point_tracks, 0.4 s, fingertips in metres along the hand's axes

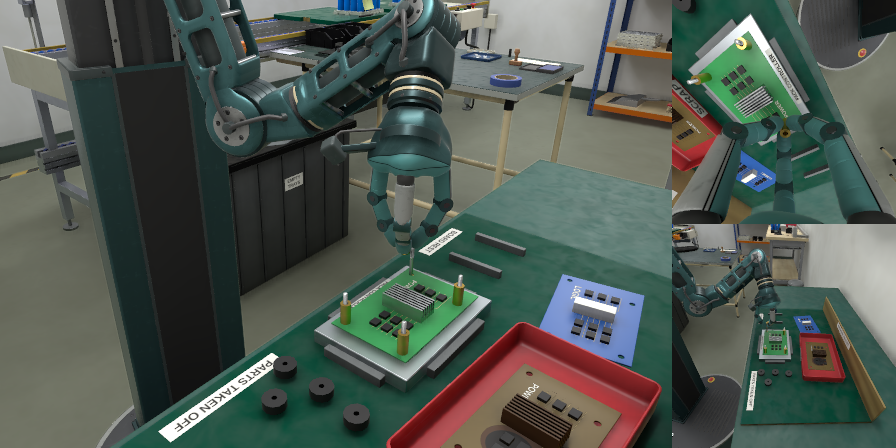R 83 17 673, 0 89 45, 22 -44 87, 7, tips 0 -10 152, 10 6 152, -11 6 152. Base. Camera 428, 0 -89 -46
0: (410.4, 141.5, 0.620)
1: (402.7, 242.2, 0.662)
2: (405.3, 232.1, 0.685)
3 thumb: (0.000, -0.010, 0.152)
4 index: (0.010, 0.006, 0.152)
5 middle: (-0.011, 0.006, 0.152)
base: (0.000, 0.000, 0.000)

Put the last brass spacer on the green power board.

0: (419.4, 134.3, 0.644)
1: (412.2, 230.4, 0.690)
2: (412.8, 223.1, 0.708)
3 thumb: (0.000, -0.002, 0.148)
4 index: (0.001, 0.000, 0.147)
5 middle: (-0.001, 0.001, 0.146)
